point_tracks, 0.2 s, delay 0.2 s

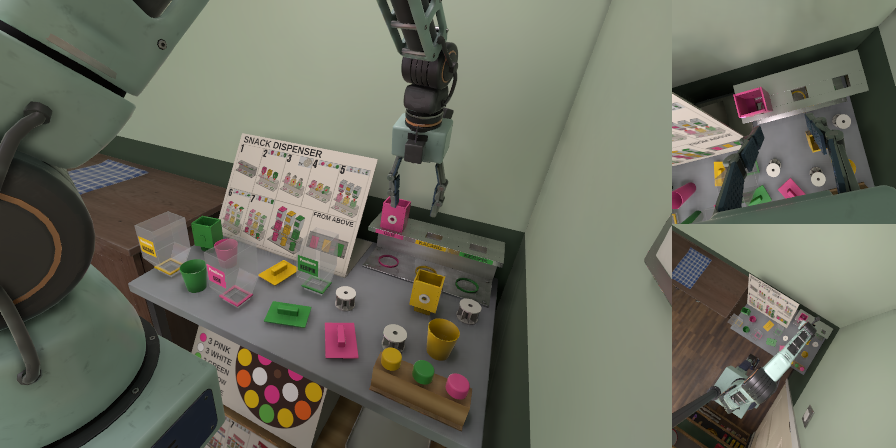R 169 -47 710, 8 73 68, 89 25 -37, 74. Base. Camera 506, 5 -88 -48
0: (418.9, 152.0, 0.628)
1: (392.7, 196.2, 0.727)
2: (435.7, 206.1, 0.692)
base: (0.000, 0.000, 0.000)

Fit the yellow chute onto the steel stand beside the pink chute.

0: (441.0, 178.8, 0.580)
1: (408.3, 224.8, 0.673)
2: (455.9, 236.9, 0.638)
